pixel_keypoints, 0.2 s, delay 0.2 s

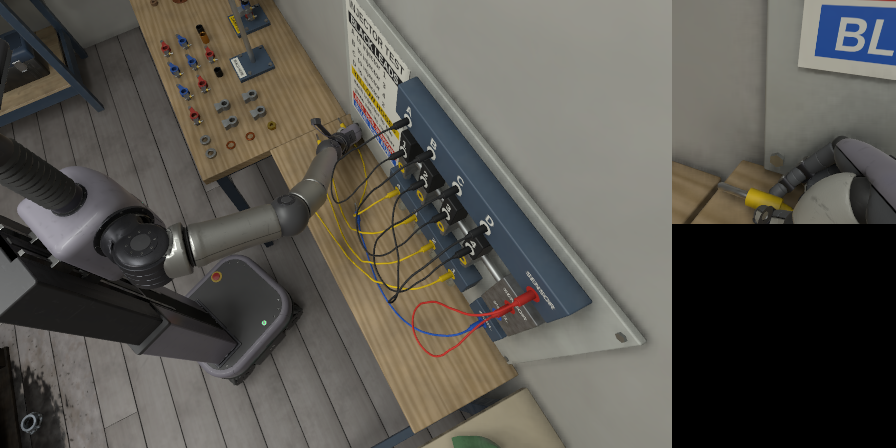R 29 -297 1217, -21 -31 93, 92 -39 7, 2, tips 15 29 104, 13 50 104, 5 37 55, -8 35 50. Base. Camera 1819, -8 -38 -92

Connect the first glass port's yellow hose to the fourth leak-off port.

R505361451498355458502353456t499507498i501492498m500501498r500501497
